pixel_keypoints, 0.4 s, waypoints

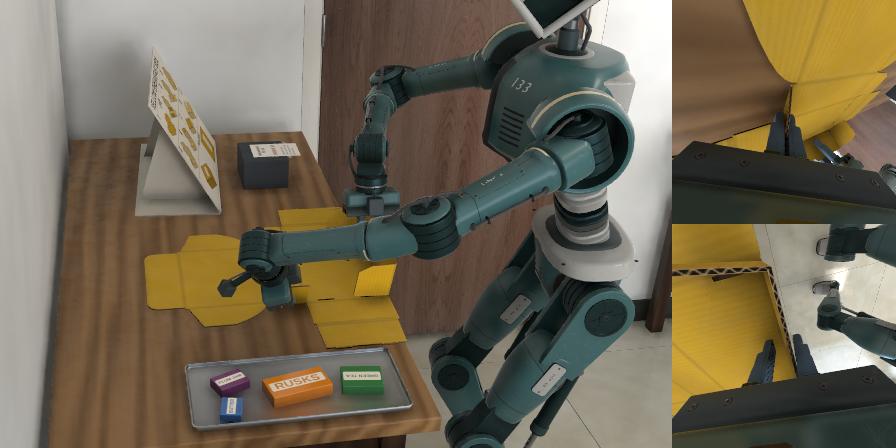R 73 47 1984, 1 97 26, 98 -7 21, 26. L -90 136 1797, 21 43 88, -14 -87 46, 2. Base. Camera 976, 4 -89 -46

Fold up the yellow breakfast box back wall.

R534429497524514496543512496 L449570496455600497456612499 B500500500
